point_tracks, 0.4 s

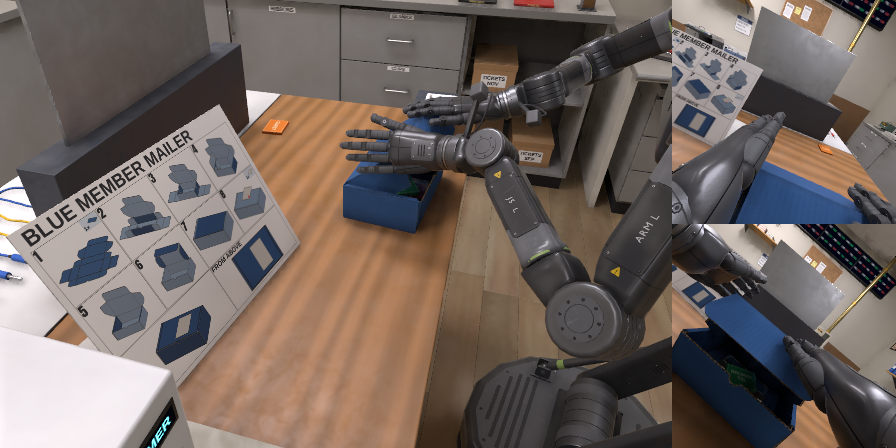R 231 -174 1122, -46 66 59, -87 -47 -15, 30, tips 56 104 75, 27 144 96, 5 153 102, -18 145 97, -40 123 85. L 117 -159 1009, -17 -16 97, 98 2 18, 30, tips 56 -104 75, 27 -144 96, 4 -153 102, -17 -141 102, -39 -123 85. Base. Camera 637, 0 -81 -59
0: (476.7, 97.5, 1.051)
1: (451.8, 148.0, 1.125)
2: (432.5, 136.7, 1.118)
3: (0.056, 0.104, 0.075)
4: (0.027, 0.144, 0.096)
5: (0.005, 0.153, 0.102)
6: (-0.018, 0.145, 0.097)
7: (-0.040, 0.123, 0.085)
10: (415.0, 141.5, 0.892)
11: (407.5, 141.9, 1.013)
12: (382.9, 140.7, 1.005)
13: (0.056, -0.104, 0.075)
14: (0.027, -0.144, 0.096)
15: (0.004, -0.153, 0.102)
16: (-0.017, -0.141, 0.102)
17: (-0.039, -0.123, 0.085)
base: (0.000, 0.000, 0.000)

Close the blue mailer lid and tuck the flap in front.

0: (476.2, 97.9, 1.052)
1: (451.4, 148.3, 1.126)
2: (432.1, 137.1, 1.118)
4: (0.027, 0.143, 0.097)
7: (-0.040, 0.122, 0.086)
10: (386.4, 118.4, 0.912)
11: (400.7, 143.8, 1.025)
12: (375.7, 141.8, 1.032)
13: (0.055, -0.104, 0.075)
14: (0.027, -0.143, 0.097)
16: (-0.018, -0.144, 0.098)
